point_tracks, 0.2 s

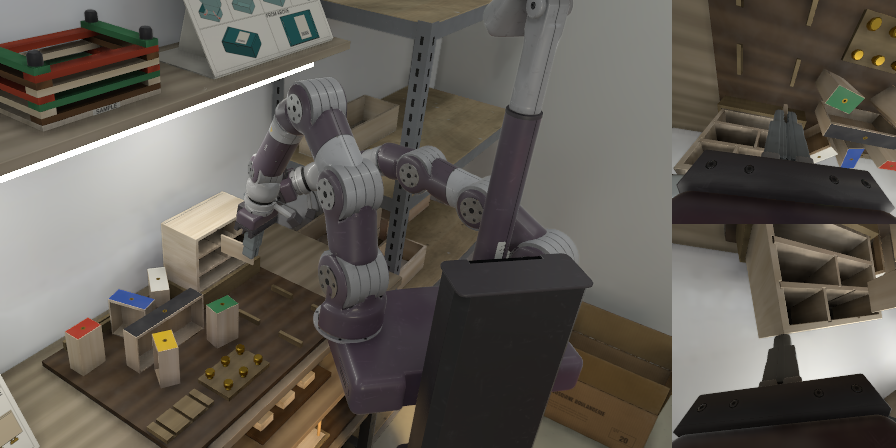R -214 -66 1654, -93 28 22, -5 51 -86, 0. L -196 62 1520, -22 79 57, -52 40 -76, 4. Base. Camera 1042, 8 -86 -51
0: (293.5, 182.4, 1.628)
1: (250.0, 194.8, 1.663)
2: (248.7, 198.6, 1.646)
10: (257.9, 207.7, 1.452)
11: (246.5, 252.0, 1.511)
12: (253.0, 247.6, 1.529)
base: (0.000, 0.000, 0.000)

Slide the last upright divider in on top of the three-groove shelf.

0: (293.4, 184.8, 1.631)
1: (250.3, 197.8, 1.667)
2: (249.0, 201.7, 1.649)
10: (257.6, 207.0, 1.455)
11: (246.8, 250.4, 1.517)
12: (252.5, 246.8, 1.532)
